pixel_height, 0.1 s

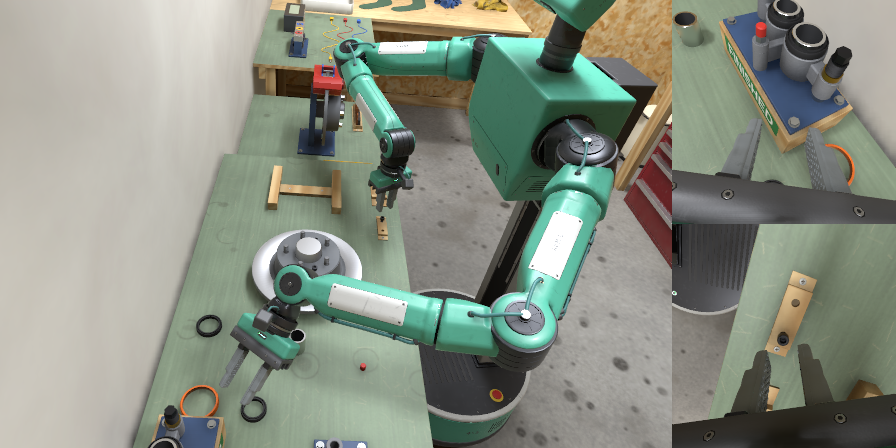R 214 870 1057, -1 100 0, -86 -1 -50, 26. L -107 789 430, -46 65 -61, -80 0 60, 41. Base. Camera 942, 6 67 74, 100 -8 0

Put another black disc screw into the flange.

R384205071500500500497 L236388153 B500500500
